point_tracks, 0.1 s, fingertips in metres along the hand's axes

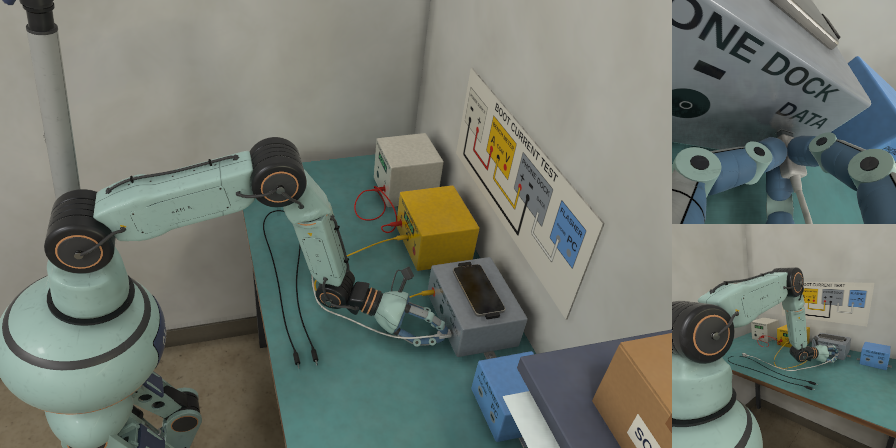R 231 235 1398, 93 38 -5, -22 45 -87, 5, tips 0 -7 145, 8 7 146, -13 4 147. Base. Camera 1119, 2 -76 -65
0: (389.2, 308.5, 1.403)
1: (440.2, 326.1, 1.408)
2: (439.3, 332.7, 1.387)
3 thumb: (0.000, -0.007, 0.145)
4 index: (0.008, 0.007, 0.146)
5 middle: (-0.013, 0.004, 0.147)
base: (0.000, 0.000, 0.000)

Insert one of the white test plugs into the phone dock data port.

0: (392.0, 309.1, 1.404)
1: (442.7, 327.4, 1.408)
2: (442.1, 332.7, 1.390)
3 thumb: (0.000, 0.001, 0.141)
4 index: (-0.004, -0.002, 0.139)
5 middle: (0.003, -0.001, 0.139)
